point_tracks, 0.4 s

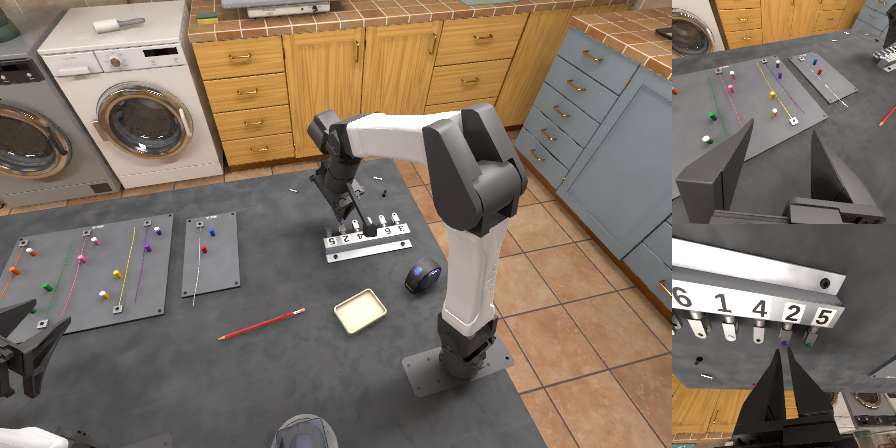R 14 -15 791, -17 42 89, -82 45 -36, 11. L -485 150 574, 29 -27 92, 92 33 -20, 75. Camera 642, 0 -65 -76
0: (351.9, 190.1, 0.684)
1: (346.3, 213.5, 0.796)
2: (335.5, 219.5, 0.785)
10: (-50.0, 358.0, 0.464)
11: (66.7, 323.7, 0.565)
12: (23.8, 301.8, 0.583)

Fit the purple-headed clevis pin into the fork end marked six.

0: (351.0, 191.8, 0.688)
1: (345.4, 215.6, 0.800)
2: (334.6, 221.4, 0.789)
10: (-49.9, 358.0, 0.464)
11: (66.8, 323.7, 0.565)
12: (23.9, 301.8, 0.583)
